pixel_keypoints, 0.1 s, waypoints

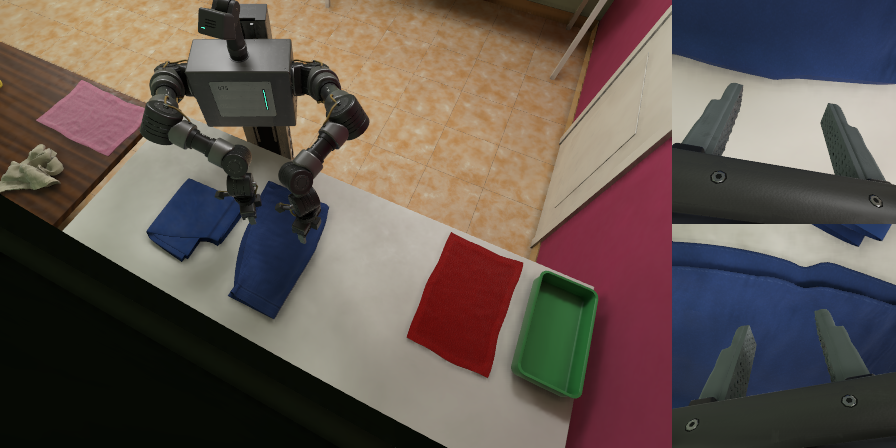R -301 -34 1328, -3 43 90, -19 -89 41, 49. L -95 26 1261, -1 45 89, 44 -80 41, 65. Base. Camera 1272, 1 -45 -89

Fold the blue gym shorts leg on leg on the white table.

R410465507418498510413478504 L469485500477495500466525500 B500500501
